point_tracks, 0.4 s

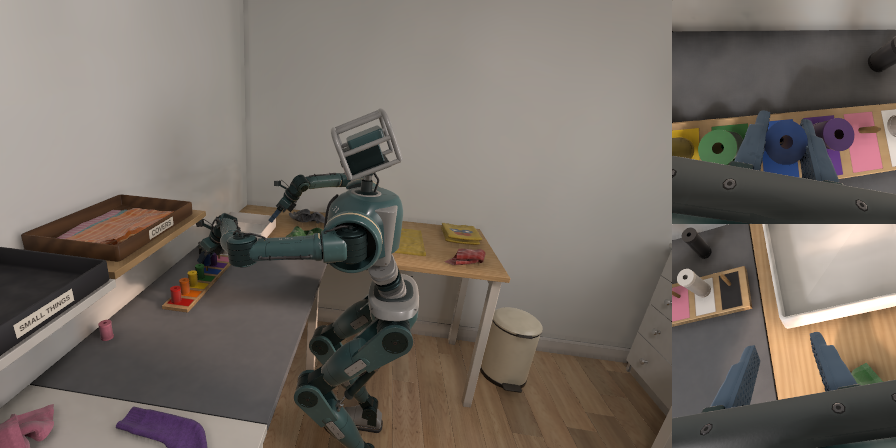R -283 -30 1710, -63 70 34, 13 -34 93, 52. L -508 132 1456, -57 65 50, 42 -29 86, 29. Base. Camera 732, 6 -93 -35
0: (288.1, 197.2, 1.669)
1: (270.3, 218.9, 1.676)
2: (274.8, 213.8, 1.744)
10: (216.0, 237.6, 1.396)
11: (207.8, 254.9, 1.478)
12: (198.6, 259.7, 1.435)
base: (0.000, 0.000, 0.000)

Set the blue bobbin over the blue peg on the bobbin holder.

0: (288.2, 197.2, 1.669)
1: (270.3, 219.0, 1.676)
2: (274.8, 213.8, 1.744)
10: (216.4, 242.2, 1.402)
11: (207.8, 259.3, 1.482)
12: (199.2, 263.9, 1.442)
